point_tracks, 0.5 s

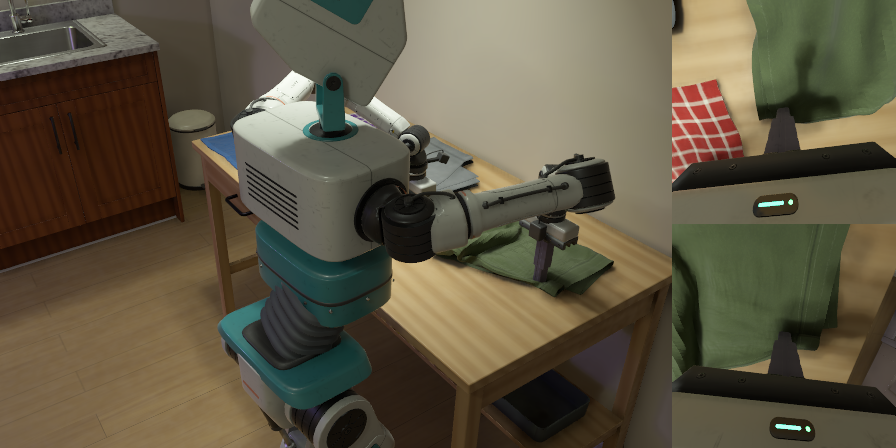R 475 123 1595, 2 85 53, 54 44 -72, 0. L 194 21 1770, 3 85 52, 54 43 -73, 0. Base. Camera 1771, -2 -85 -53
0: (546.3, 232.5, 1.532)
1: (535.7, 273.6, 1.603)
2: (542.2, 277.9, 1.588)
10: (411.5, 190.3, 1.708)
11: (412.5, 232.8, 1.763)
12: (407.8, 229.4, 1.778)
base: (0.000, 0.000, 0.000)

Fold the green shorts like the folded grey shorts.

0: (553.5, 235.8, 1.523)
1: (542.6, 277.2, 1.594)
2: (549.2, 281.5, 1.579)
10: (408.9, 188.1, 1.722)
11: (409.8, 230.3, 1.778)
12: (405.0, 226.9, 1.792)
